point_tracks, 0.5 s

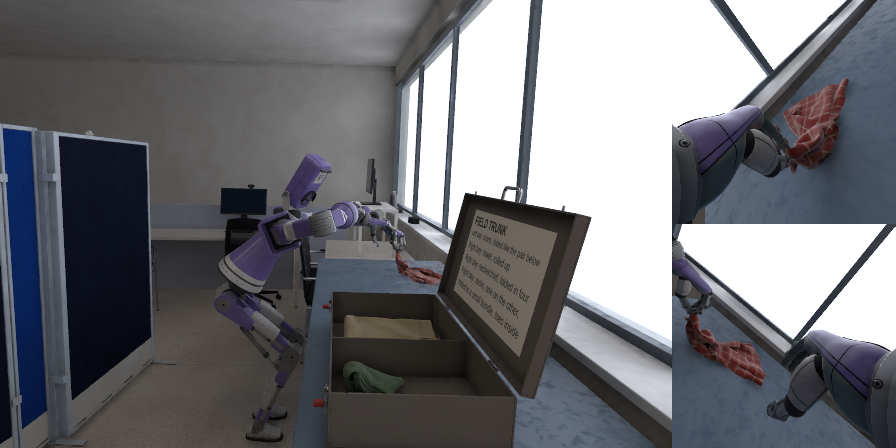R 228 80 2069, 33 92 21, 91 -37 19, 60, tips 15 10 124, 21 84 126, 4 85 125, -12 85 122. L 333 144 2404, 10 99 7, -89 6 45, 0, tips 15 -44 122, 21 -57 125, 4 -53 124, -13 -51 122. Base. Camera 543, 3 -99 -12
0: (375.7, 216.3, 2.044)
1: (376.2, 243.3, 2.061)
2: (391.4, 236.8, 2.077)
3: (0.015, 0.010, 0.124)
4: (0.021, 0.084, 0.126)
5: (0.004, 0.085, 0.125)
6: (-0.012, 0.085, 0.122)
10: (394.6, 227.6, 2.396)
11: (394.8, 249.6, 2.408)
12: (398.3, 249.5, 2.399)
13: (0.015, -0.044, 0.122)
14: (0.021, -0.057, 0.125)
15: (0.004, -0.053, 0.124)
16: (-0.013, -0.051, 0.122)
base: (0.000, 0.000, 0.000)

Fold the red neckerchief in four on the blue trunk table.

0: (375.7, 216.3, 2.044)
1: (376.2, 243.4, 2.061)
2: (391.4, 236.8, 2.077)
4: (0.021, 0.085, 0.126)
10: (392.5, 226.6, 2.397)
11: (393.0, 248.7, 2.409)
12: (396.6, 248.5, 2.400)
13: (0.017, -0.053, 0.118)
14: (0.020, -0.047, 0.121)
15: (0.004, -0.051, 0.123)
